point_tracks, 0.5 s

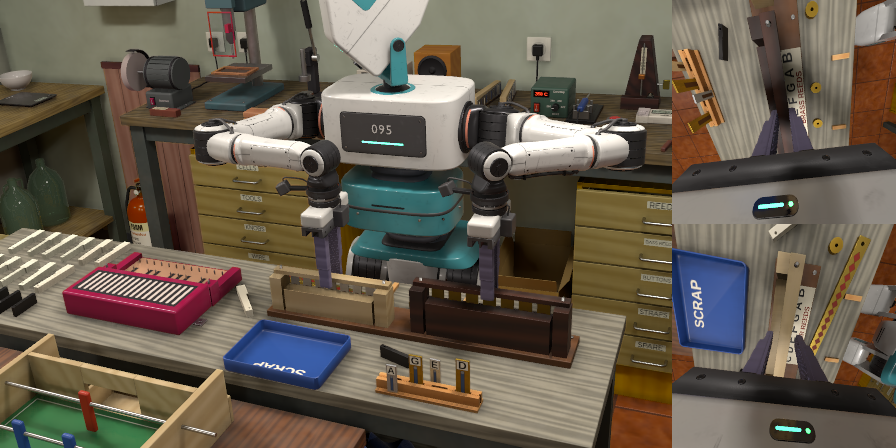R -10 107 1723, 8 91 41, 41 -41 82, 41. L 291 125 1580, 7 91 41, 42 -40 82, 20. Base. Camera 906, -8 -91 -41
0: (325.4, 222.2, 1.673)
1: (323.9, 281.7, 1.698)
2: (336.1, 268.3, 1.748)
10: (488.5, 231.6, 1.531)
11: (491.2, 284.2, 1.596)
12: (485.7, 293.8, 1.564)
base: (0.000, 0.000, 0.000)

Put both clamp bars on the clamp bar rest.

0: (325.2, 219.5, 1.671)
1: (327.9, 274.6, 1.712)
2: (332.0, 270.0, 1.729)
10: (488.6, 229.1, 1.529)
11: (489.9, 284.1, 1.587)
12: (487.0, 289.2, 1.570)
